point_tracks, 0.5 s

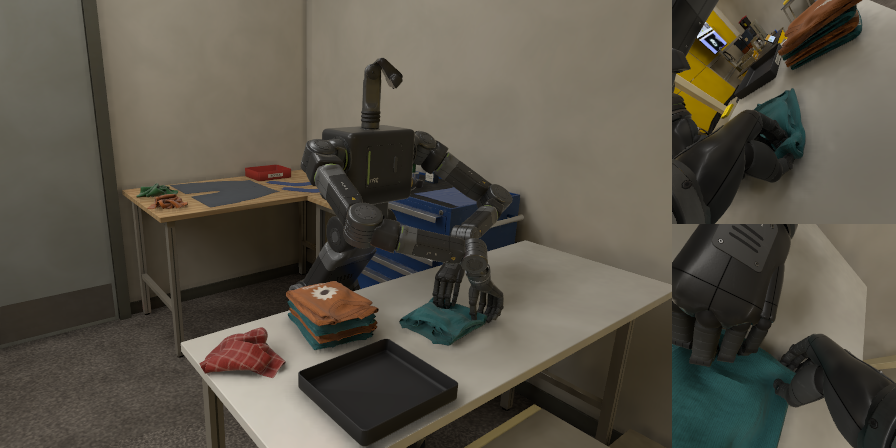R 404 266 1441, -13 97 19, 73 -3 68, 15, tips 16 35 123, 21 65 125, 4 65 125, -13 65 122, -28 67 110. L 320 238 1528, -10 98 15, 51 -8 86, 12, tips 16 -38 122, 21 -63 124, 4 -65 125, -12 -63 122, -28 -65 109. Base. Camera 1482, 2 -96 -29
0: (483.7, 275.8, 1.418)
1: (472.6, 316.7, 1.429)
2: (479.1, 314.8, 1.452)
3: (0.016, 0.035, 0.123)
4: (0.021, 0.065, 0.125)
5: (0.004, 0.065, 0.125)
6: (-0.013, 0.065, 0.122)
7: (-0.028, 0.067, 0.110)
10: (445.3, 262.8, 1.510)
11: (441.9, 300.1, 1.542)
12: (438.4, 302.3, 1.515)
13: (0.016, -0.038, 0.122)
14: (0.021, -0.063, 0.124)
15: (0.004, -0.065, 0.125)
16: (-0.012, -0.063, 0.122)
17: (-0.028, -0.065, 0.109)
base: (0.000, 0.000, 0.000)

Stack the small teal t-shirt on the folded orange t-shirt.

0: (483.1, 276.4, 1.417)
1: (473.4, 317.0, 1.433)
2: (477.2, 315.9, 1.446)
3: (0.017, 0.055, 0.115)
4: (0.021, 0.053, 0.121)
5: (0.004, 0.058, 0.122)
6: (-0.013, 0.061, 0.122)
7: (-0.028, 0.062, 0.110)
10: (445.0, 263.7, 1.510)
11: (441.0, 301.3, 1.537)
12: (438.8, 302.8, 1.520)
13: (0.017, -0.055, 0.116)
14: (0.020, -0.050, 0.121)
15: (0.004, -0.058, 0.123)
16: (-0.012, -0.059, 0.122)
17: (-0.028, -0.061, 0.109)
